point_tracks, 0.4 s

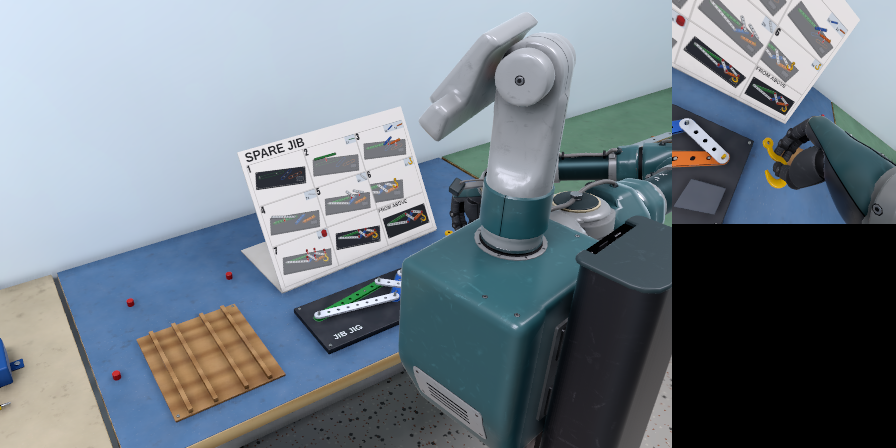R 275 15 1358, 3 85 53, -37 -48 79, 6, tips 15 36 124, 24 57 125, 7 56 125, -10 42 58, -22 41 53. Base. Camera 1615, -2 -85 -53
0: (468.8, 180.4, 1.295)
1: (467.3, 233.0, 1.348)
2: (460.9, 227.1, 1.369)
3: (0.015, 0.036, 0.124)
4: (0.024, 0.057, 0.125)
5: (0.007, 0.056, 0.125)
6: (-0.010, 0.042, 0.058)
7: (-0.022, 0.041, 0.053)
base: (0.000, 0.000, 0.000)

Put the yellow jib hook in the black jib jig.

0: (463.7, 188.6, 1.266)
1: (460.2, 241.7, 1.321)
2: (457.9, 236.4, 1.338)
3: (0.015, 0.042, 0.122)
4: (0.023, 0.056, 0.124)
5: (0.006, 0.052, 0.124)
6: (-0.010, 0.041, 0.058)
7: (-0.021, 0.040, 0.053)
